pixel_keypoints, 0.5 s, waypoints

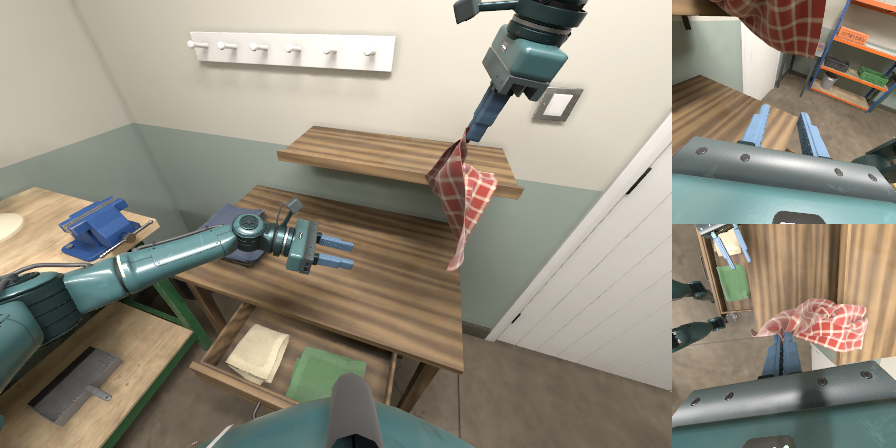R 216 -144 386, -13 63 77, 19 -75 64, 2. L 24 66 535, 96 24 16, -3 64 -77, 40. Base. Head 3 40. Camera 1439, 0 -77 -64

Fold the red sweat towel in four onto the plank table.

R694222500638364504636356496 L484558360549574403538540410 B500500500
